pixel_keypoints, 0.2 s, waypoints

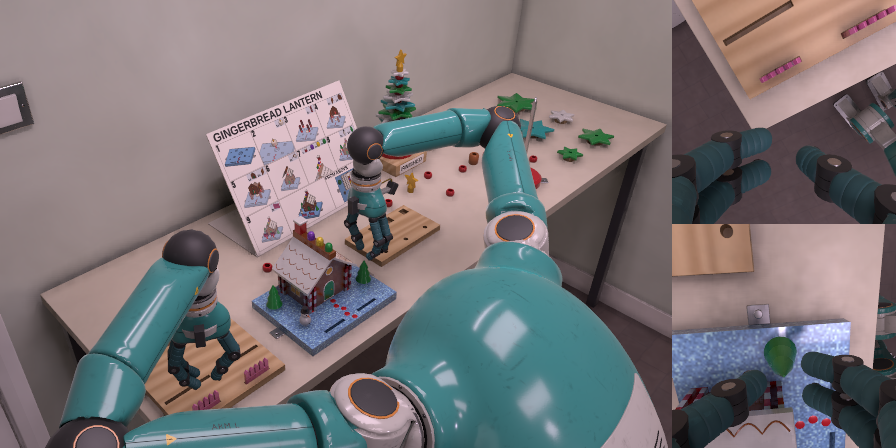R 65 49 1367, 3 85 53, 69 37 -63, 22, tips 0 -20 145, 12 19 146, -12 19 147. L -204 234 1017, -3 81 58, 98 -10 20, 15, tips 0 16 145, 12 -16 147, -12 -16 147. Base. Camera 937, 0 -82 -58

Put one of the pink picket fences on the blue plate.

R545429491536498495552511492t500499500i500499500m500500500 L379630535396712530371710538t500500500i500500500m500500500 B500500500
